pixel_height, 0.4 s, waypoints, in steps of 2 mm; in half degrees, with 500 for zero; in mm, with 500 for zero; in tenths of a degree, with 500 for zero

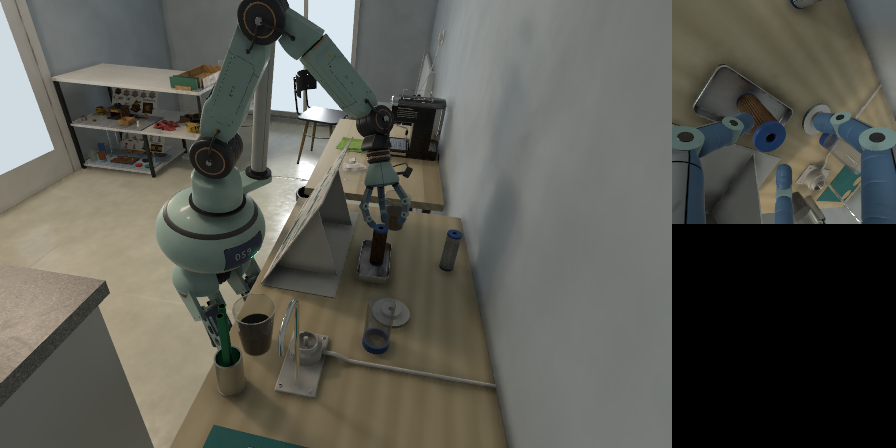R 159 529 848, 17 89 -43, -5 -43 -90, 67, tips 0 -42 146, 35 21 146, -36 21 146. Base. Camera 1523, 3 54 84, 100 -5 0

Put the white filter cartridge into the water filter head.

R408217502506448518501t500500500i500500500m500500500 B500500500
